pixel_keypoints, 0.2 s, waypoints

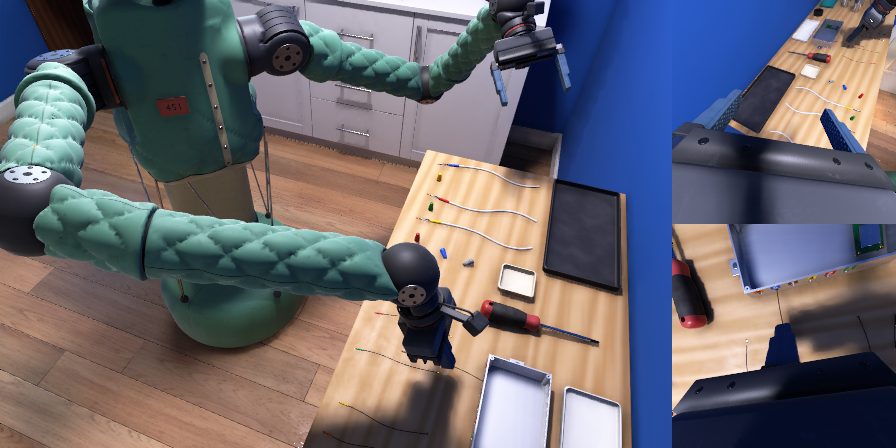R 180 221 771, 39 73 56, -37 68 -63, 0. L 402 -267 962, 15 97 -21, -96 19 20, 110. Camera 758, -1 -68 -73

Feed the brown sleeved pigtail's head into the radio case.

R588633500 L682224500663314500730290500
